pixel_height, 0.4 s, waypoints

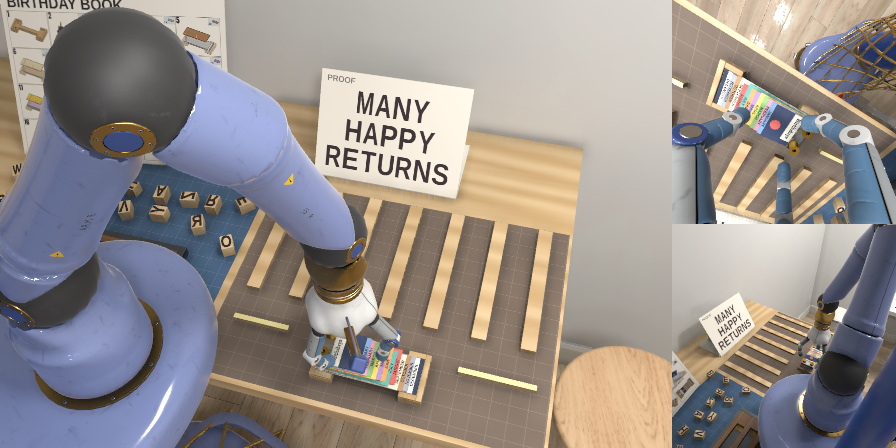R -45 818 439, -1 100 0, -96 -1 29, 74, tips 0 -51 146, 27 15 146, -46 27 147. Base. Camera 896, -6 78 62, 100 7 0

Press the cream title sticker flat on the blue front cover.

R345347068500500500501t500500500i500500500m498501500
